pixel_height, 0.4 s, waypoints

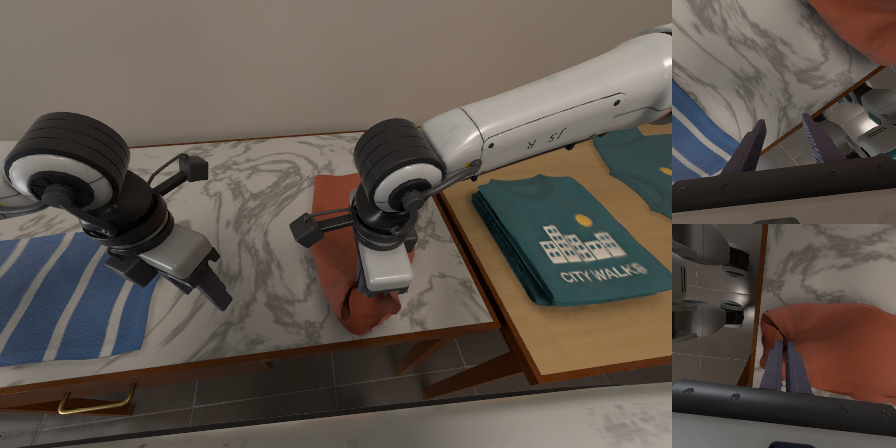R 48 400 189, -1 100 6, -13 -6 99, 6. L -209 392 167, 0 100 0, 92 0 -39, 60. Base. Head -5 52. Camera 684, 0 79 62, 100 0 0

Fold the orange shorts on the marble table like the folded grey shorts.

R365262330496500499501 L204292293 B500500500 E500500
